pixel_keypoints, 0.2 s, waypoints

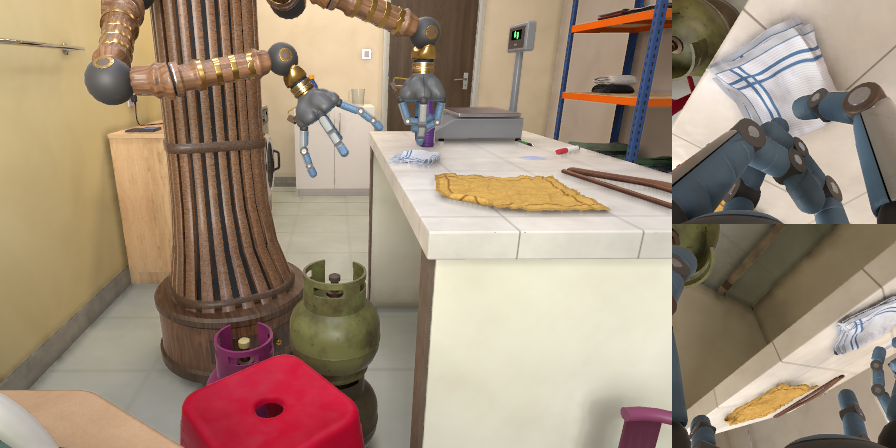R 23 -205 1253, 57 78 26, 82 -55 -14, 195, tips 0 -109 179, 146 0 157, 0 110 179, -144 0 160. L 241 -245 1319, 1 95 31, 8 -31 95, 12, tips 0 25 175, -26 0 111, 0 -7 177, 16 0 142. Camera 1072, 0 -95 -31

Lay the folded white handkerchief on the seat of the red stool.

R482333500477419500539354501t500506500i500500500m500497500r498500498 L584308500581371497582373503t500500500i500500503m500500500r506500492
